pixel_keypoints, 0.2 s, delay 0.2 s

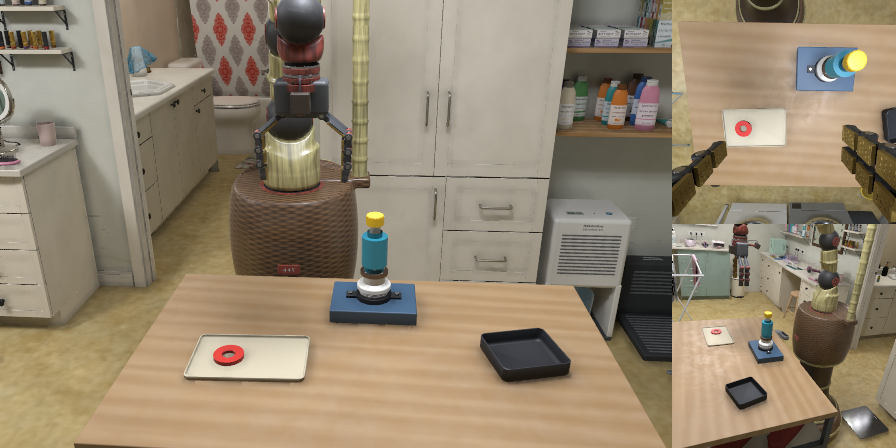R -57 -81 1111, 1 92 39, 100 0 -2, 132. Base. Camera 1545, -1 -92 -39

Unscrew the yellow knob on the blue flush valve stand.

R496331533467424538525428527 B500500500
